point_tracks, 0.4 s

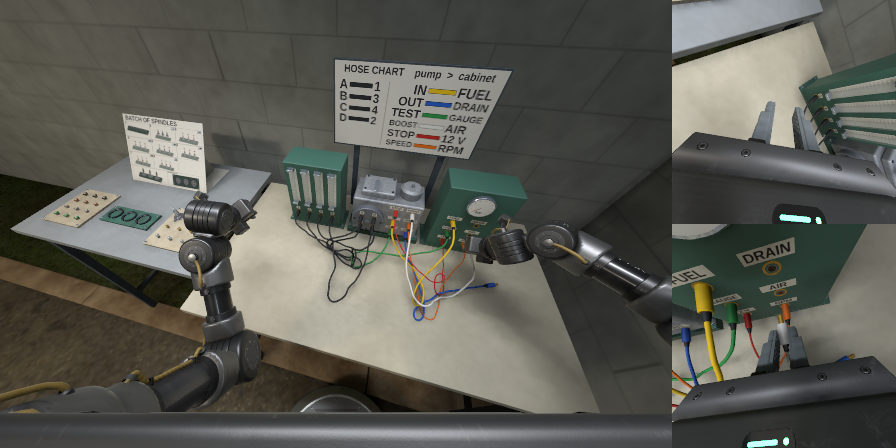R 450 81 745, 15 12 98, 97 19 -17, 13. L -275 -15 693, -1 0 100, 79 -61 0, 25. Base. Head 0 48. Camera 717, 0 -67 -74
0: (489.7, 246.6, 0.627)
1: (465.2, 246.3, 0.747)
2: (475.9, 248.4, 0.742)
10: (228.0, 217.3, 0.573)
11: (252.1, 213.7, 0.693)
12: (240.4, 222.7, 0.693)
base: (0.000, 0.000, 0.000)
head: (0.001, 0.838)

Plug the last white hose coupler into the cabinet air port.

0: (489.7, 243.0, 0.635)
1: (467.6, 243.7, 0.755)
2: (474.0, 244.9, 0.751)
10: (227.9, 217.3, 0.573)
11: (252.0, 213.7, 0.693)
12: (240.3, 222.7, 0.693)
